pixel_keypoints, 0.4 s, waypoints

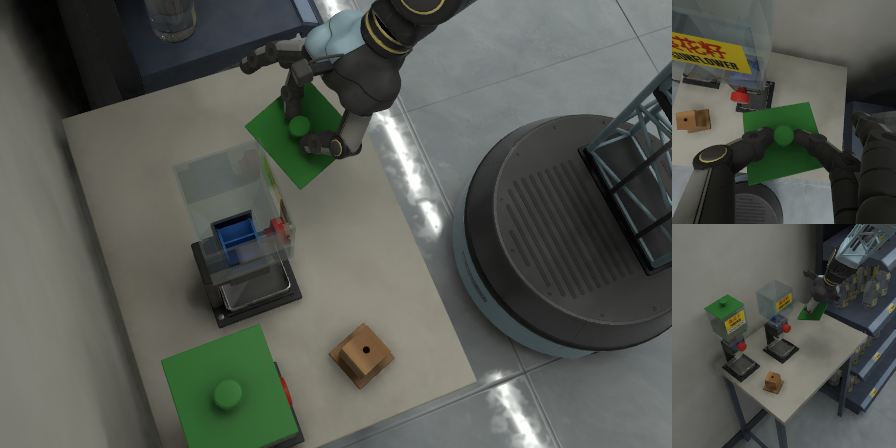R -39 -125 895, -50 41 76, -45 -88 17, 21, tips 0 -24 175, 30 95 176, 0 20 177, -30 94 176. Camera 1075, 8 -32 -94

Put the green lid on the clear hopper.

R600303398523389398517357398t500521491i500500500m500467484r500500500
